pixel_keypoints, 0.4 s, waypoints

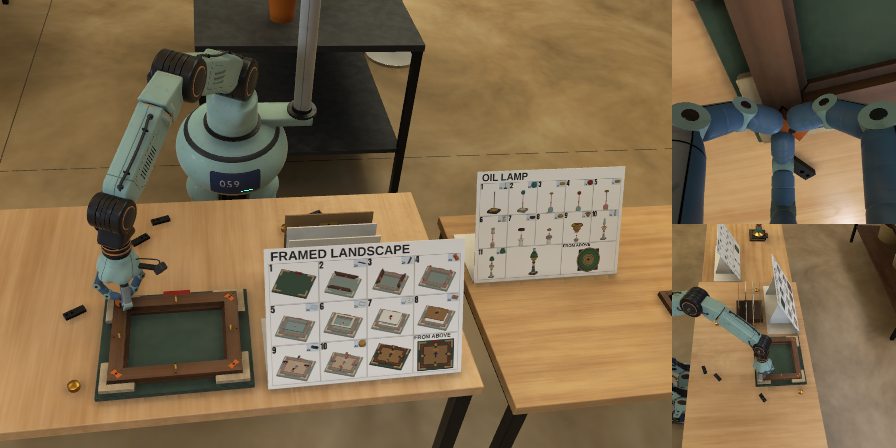R -473 170 1522, -11 76 64, -56 49 -67, 7, tips 0 -10 131, 11 5 133, -11 5 132. Base. Camera 1221, 8 -74 -67

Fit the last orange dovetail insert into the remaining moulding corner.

R283557503292611501286618504t500504498i489497492m511497492 B500500500
